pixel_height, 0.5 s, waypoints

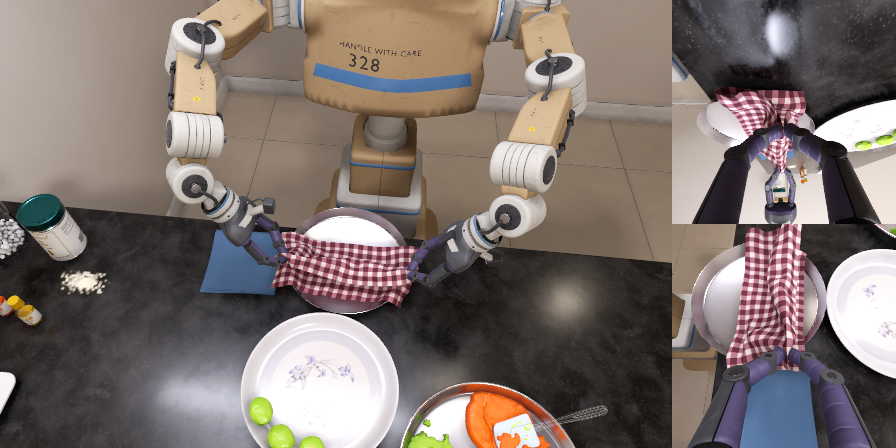R -108 780 499, 54 84 -7, -14 1 -99, 0, tips 0 -6 147, 0 9 149. L 144 780 459, -56 83 5, -8 1 -100, 0, tips 0 7 147, 0 -7 148. Camera 867, 0 81 59, 100 0 0

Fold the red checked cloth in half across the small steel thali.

R279267051499500500501t500530481i500457470 L410285050499500500500t500475486i500534479
